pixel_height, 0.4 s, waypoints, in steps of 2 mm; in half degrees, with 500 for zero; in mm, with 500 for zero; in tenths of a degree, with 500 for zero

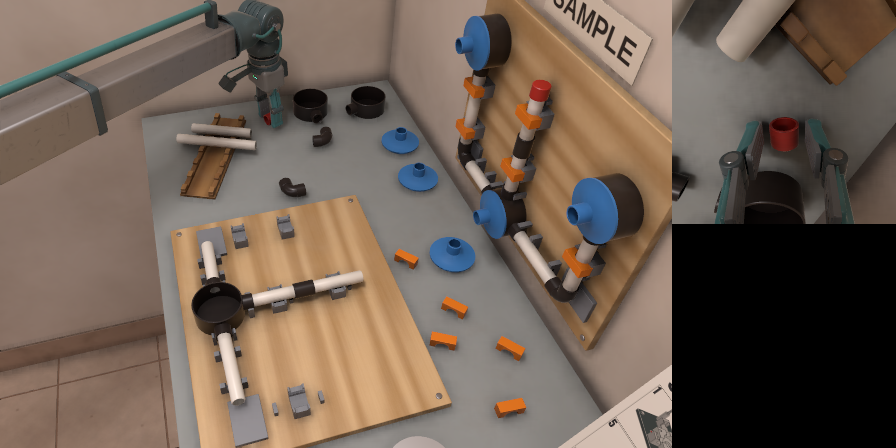R -138 790 1099, 2 100 1, -63 0 78, 38. Base. Camera 1662, 1 72 69, 100 -1 0

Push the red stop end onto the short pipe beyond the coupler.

R269115435500500500475 B500500500
